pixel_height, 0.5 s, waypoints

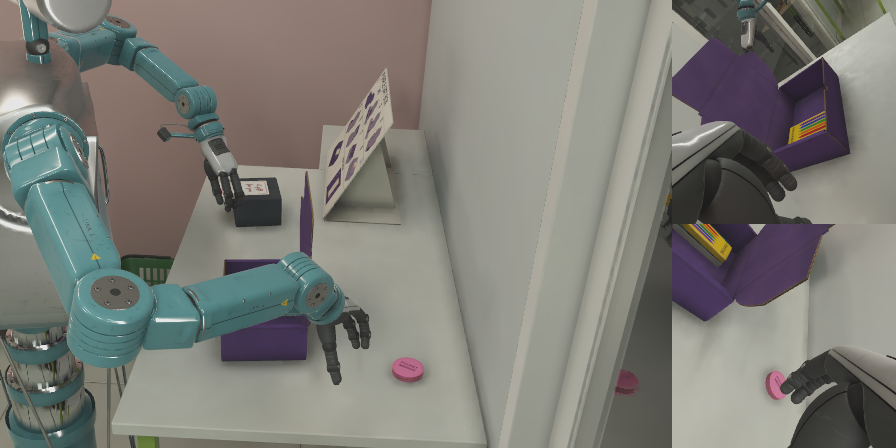R 59 804 1045, 25 96 -11, 38 0 92, 84, tips 15 -3 125, 21 96 126, 4 96 125. L -199 789 1548, 10 99 -3, -60 9 80, 28, tips 15 -25 125, 21 -68 125, 4 -68 126. Base. Camera 933, 2 47 88, 100 -5 0

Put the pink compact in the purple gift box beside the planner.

R403333096501501502499t500501500i500500500m500500500 L224201144500500500499t500500500i500500500m500500500 B500500500
